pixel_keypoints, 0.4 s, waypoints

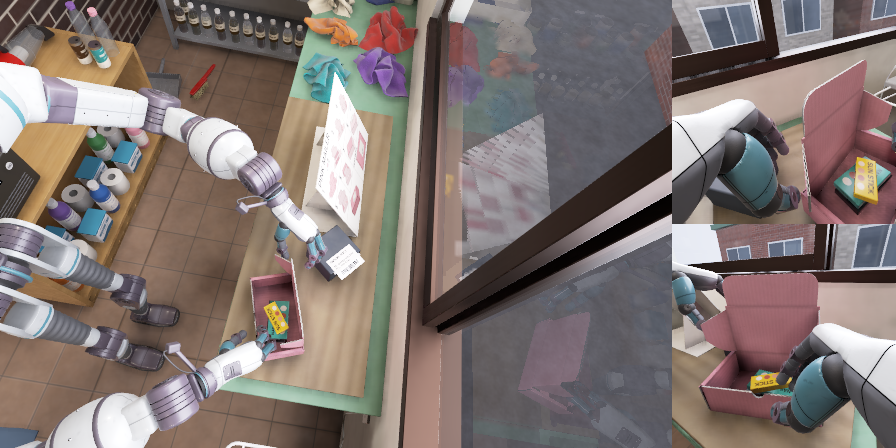R -218 285 986, 0 -18 98, 99 -10 -1, 27, tips 21 34 153, 30 81 155, 6 82 155. L -105 92 1041, -10 77 63, -95 -26 17, 49, tips 21 -24 153, 30 -93 154, 6 -94 154. Base. Camera 1949, 11 -43 -90

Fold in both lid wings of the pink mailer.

R408684524411652522426650522t500500500i500498500m500499500 L464498503449542502475555502t500501500i500500500m500501501 B500500500
